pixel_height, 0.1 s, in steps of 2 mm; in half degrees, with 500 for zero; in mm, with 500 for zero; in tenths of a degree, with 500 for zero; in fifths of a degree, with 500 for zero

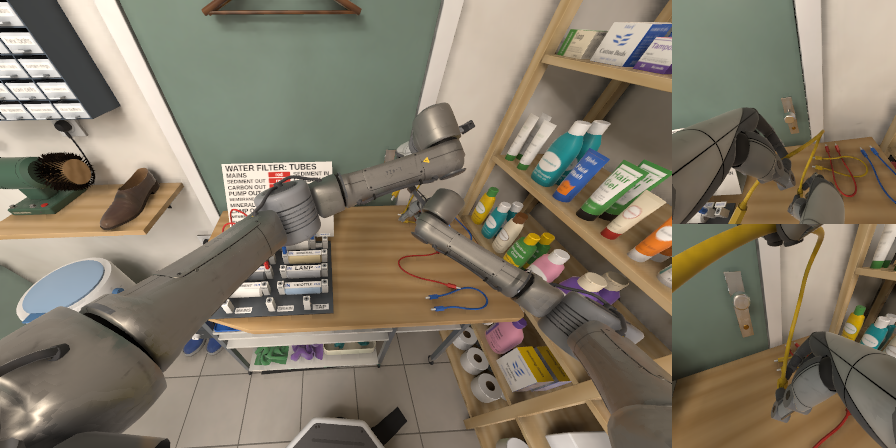R 244 529 606, -45 83 33, 65 5 76, 5, tips 17 36 122, 19 66 124, 7 47 80, -11 43 71. L 244 360 599, 32 94 12, 35 0 -94, 0, tips 19 -44 122, 19 -60 123, 7 -48 68, -11 -47 60. Base. Head 3 43. Camera 1535, 0 69 73, 100 0 0

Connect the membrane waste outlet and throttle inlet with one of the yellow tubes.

R403214503500500500495t500504500i501495500m500500499r500500500 L415173587t504471485i506526483m500501500r500500500 B500500500
